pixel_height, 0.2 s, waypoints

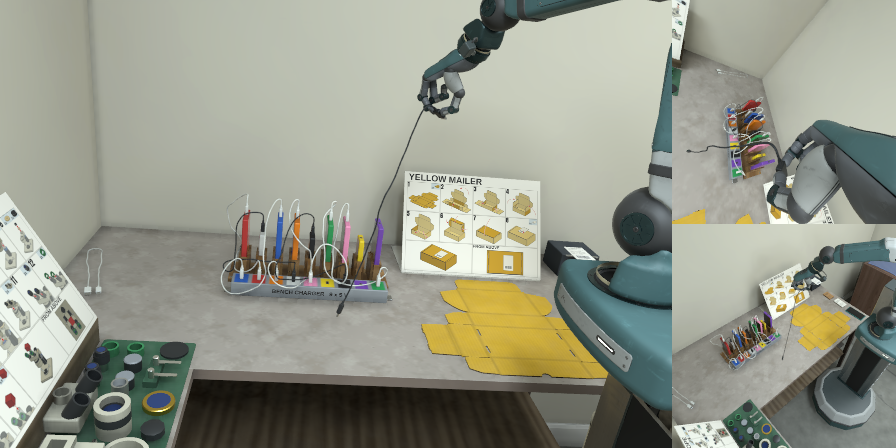R 232 195 1156, 11 99 2, -68 6 74, 4, tips 18 33 107, 18 59 109, 6 45 62. Base. Camera 707, 4 37 93, 100 -10 0

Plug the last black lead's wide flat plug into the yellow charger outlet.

R437115512500500500496t500511493i503487492m500500500 B475500500
